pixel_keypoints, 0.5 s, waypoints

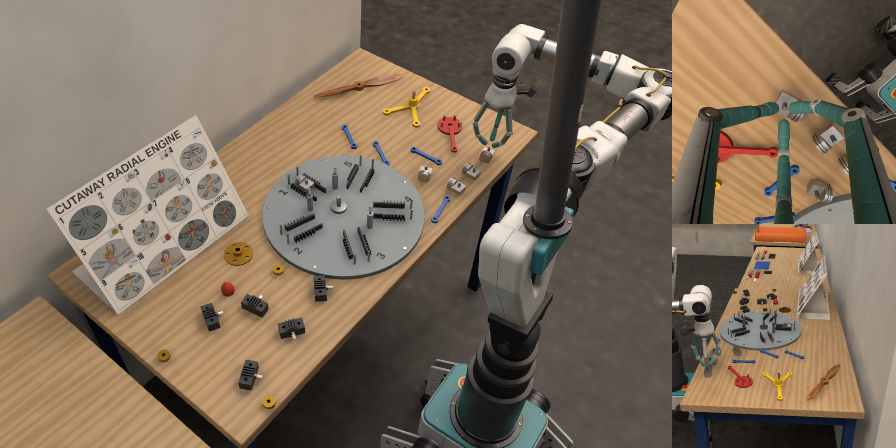R 436 -234 1904, 0 65 76, -45 68 -58, 15, tips 0 -14 200, 12 7 200, -12 7 199. Base. Camera 1346, -1 -65 -76

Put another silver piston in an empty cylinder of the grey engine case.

R658336511654378512649392509t500500500i500500500m500500500 B500500500
